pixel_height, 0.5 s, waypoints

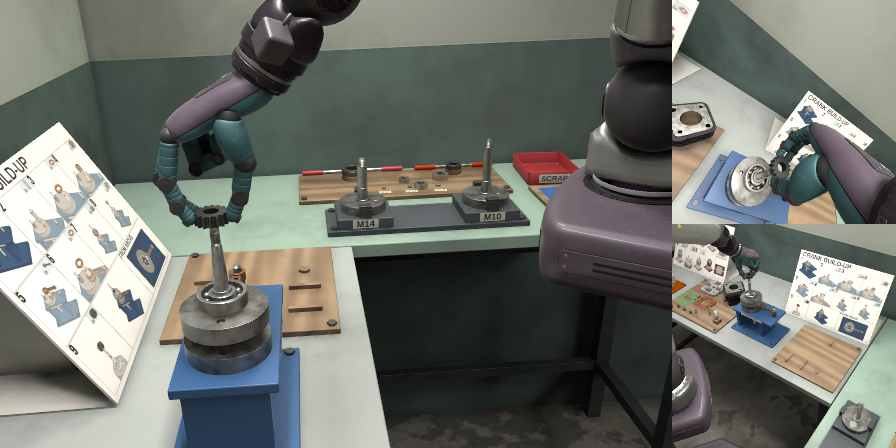R -130 222 563, -1 100 1, -100 -1 7, 27, tips 15 26 124, 24 68 125, 6 69 125, -10 42 56, -22 42 51. Base. Camera 491, -1 40 92, 100 4 0

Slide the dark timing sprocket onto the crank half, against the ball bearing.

R213217260500500498485t501514497i499493498m500494498r501500501l500500500 B500500500
